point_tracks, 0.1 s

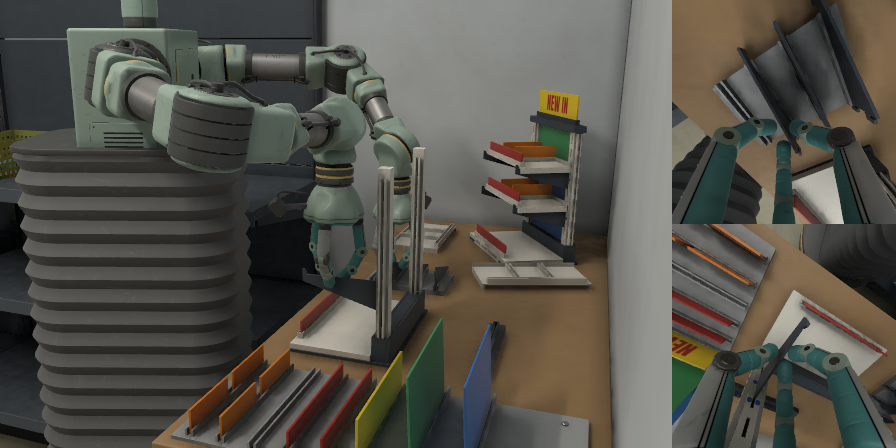R -4 83 1112, -1 97 23, 34 -21 92, 12, tips 0 -16 147, 11 8 146, -10 7 145. L 123 78 1450, 0 97 25, 94 9 -34, 19, tips 0 16 147, 15 -9 146, -16 -10 146. Base. Camera 1260, 0 -97 -25
0: (333.3, 201.2, 1.085)
1: (328.8, 277.1, 1.098)
2: (335.7, 271.6, 1.127)
3: (0.000, -0.016, 0.147)
4: (0.011, 0.008, 0.146)
5: (-0.010, 0.007, 0.145)
10: (394.7, 204.6, 1.420)
11: (402.6, 261.3, 1.443)
12: (384.5, 259.3, 1.457)
13: (0.000, 0.016, 0.147)
14: (0.015, -0.009, 0.146)
15: (-0.016, -0.010, 0.146)
base: (0.000, 0.000, 0.000)

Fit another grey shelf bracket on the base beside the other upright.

0: (331.5, 185.2, 1.078)
1: (325.5, 263.6, 1.084)
2: (337.1, 253.5, 1.134)
3: (0.000, -0.027, 0.147)
4: (0.022, 0.013, 0.146)
5: (-0.021, 0.013, 0.147)
10: (394.4, 209.5, 1.422)
11: (400.3, 265.8, 1.447)
12: (386.1, 264.2, 1.458)
13: (0.000, 0.011, 0.147)
14: (0.011, -0.007, 0.146)
15: (-0.012, -0.007, 0.146)
